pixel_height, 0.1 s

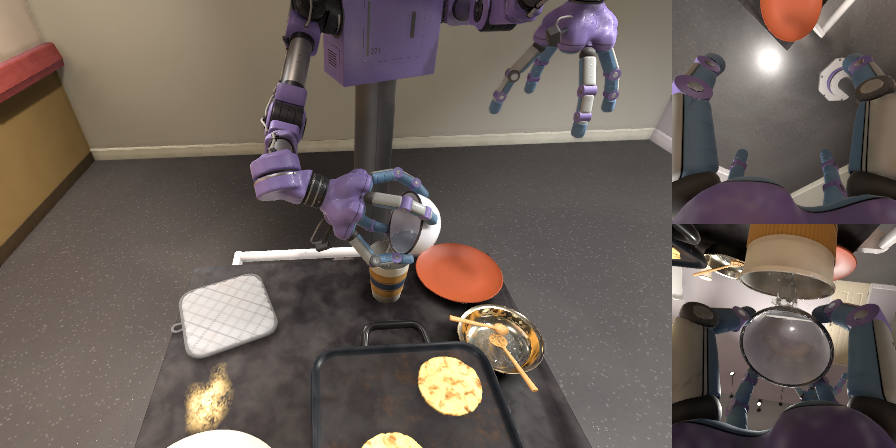R 138 463 593, 93 38 -5, 27 -56 78, 110, tips 0 -64 178, 64 0 179, 1 66 179, -62 0 178. L 420 296 759, 0 100 0, -100 0 0, 195, tips 0 110 179, 110 0 179, 0 -110 179, -110 0 179. Camera 644, -1 61 79, 100 2 0

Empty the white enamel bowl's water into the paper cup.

R409224183503500486485t500514498i481499497m500479496r517499496 L551104348
